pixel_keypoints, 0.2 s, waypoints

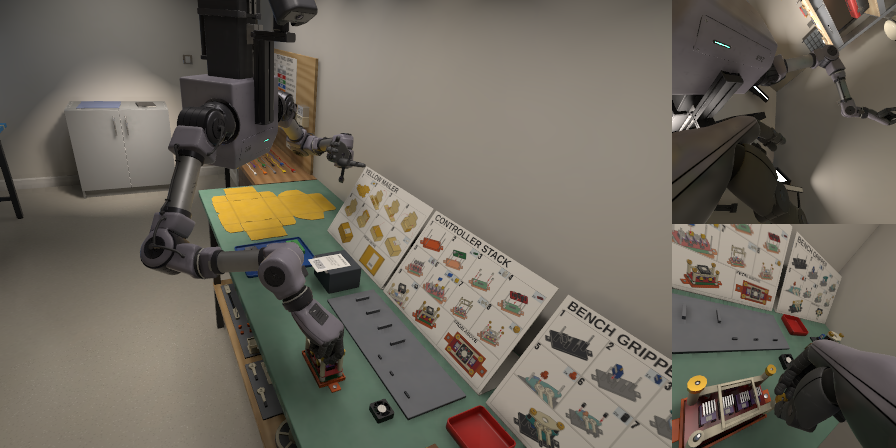R -27 286 863, -7 89 44, 92 23 -32, 6, tips 11 37 124, 21 56 124, 5 58 125, -12 42 56, -27 39 52. L 42 -213 1296, 51 24 -82, 80 22 56, 96, tips 15 12 123, 26 -105 124, 5 -106 125, -16 -106 122, -40 -102 103. Base. Camera 727, 7 -89 -44

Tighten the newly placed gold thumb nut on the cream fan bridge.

R491628498486689501490697495t509524490i499493498m500488494r500500500l500500500 L494397500t500500500i500500500m500500500 B500500500
